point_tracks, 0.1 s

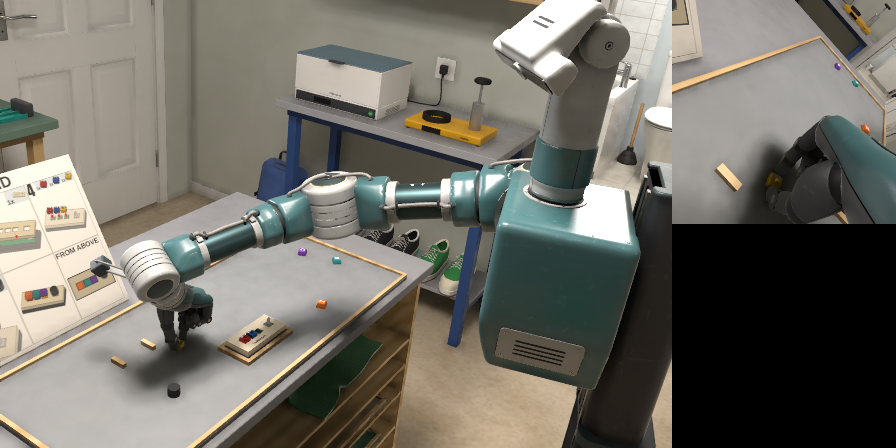R -276 199 1223, -8 89 45, 31 -41 86, 7, tips 15 30 125, 16 60 126, 6 44 74, -10 40 66, -22 39 59. Base. Camera 762, 8 -90 -43
0: (176.4, 277.7, 1.169)
1: (174.3, 340.3, 1.211)
2: (182.0, 331.9, 1.235)
3: (0.015, 0.030, 0.125)
4: (0.016, 0.060, 0.126)
5: (0.006, 0.044, 0.074)
6: (-0.010, 0.040, 0.066)
7: (-0.022, 0.039, 0.059)
base: (0.000, 0.000, 0.000)

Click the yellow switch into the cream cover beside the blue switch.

0: (176.0, 279.0, 1.171)
1: (174.9, 340.4, 1.216)
2: (180.6, 334.2, 1.233)
3: (0.015, 0.035, 0.125)
4: (0.017, 0.053, 0.126)
7: (-0.021, 0.039, 0.059)
